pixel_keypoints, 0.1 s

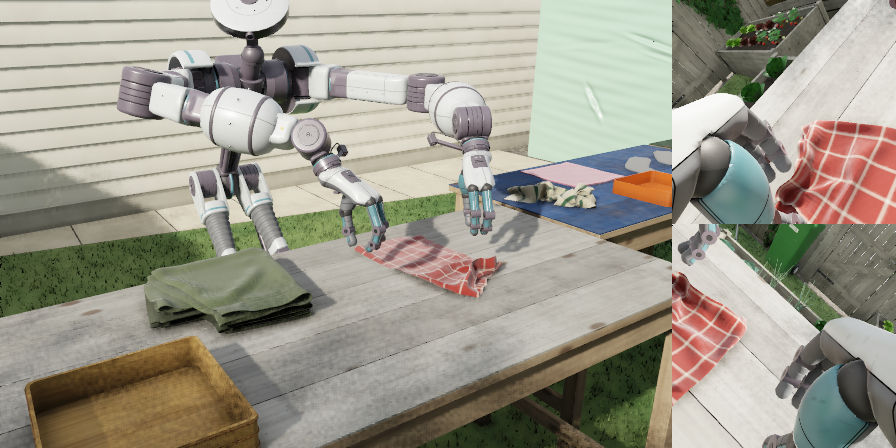R 60 36 1331, 7 96 26, 73 13 -67, 41, tips 22 27 153, 30 88 154, 6 88 155. L 326 -2 1418, 3 96 29, -7 -28 96, 46, tips 21 -25 153, 30 -92 154, 6 -91 154. Base. Camera 1383, -2 -94 -33

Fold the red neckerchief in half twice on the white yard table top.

R516443504509519503527525507t500499500i500501500m500500500 L625420518622487515626498521t500501500i500499500m500500500 B500500500
